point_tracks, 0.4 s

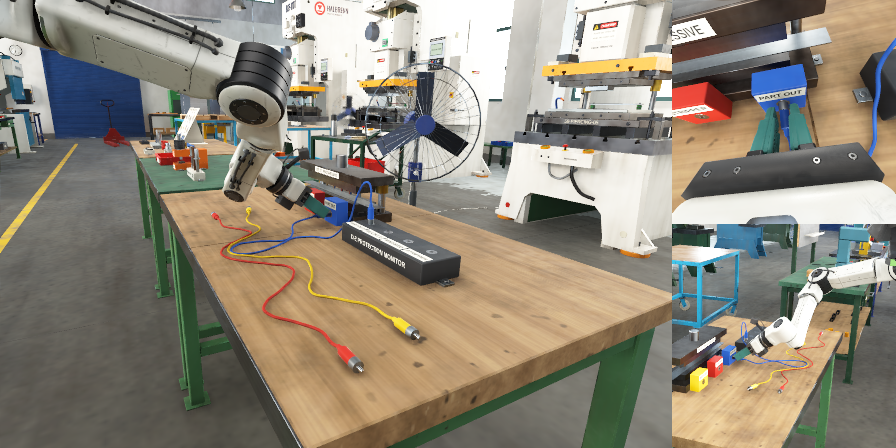R -40 -35 1044, 69 49 53, 48 25 -84, 18. Base. Camera 295, 1 -96 -28
0: (284.0, 183.9, 0.980)
1: (316.1, 207.8, 1.060)
2: (322.8, 211.1, 1.027)
base: (0.000, 0.000, 0.000)

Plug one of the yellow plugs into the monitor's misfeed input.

0: (282.9, 182.6, 0.977)
1: (314.6, 206.3, 1.060)
2: (322.6, 210.2, 1.021)
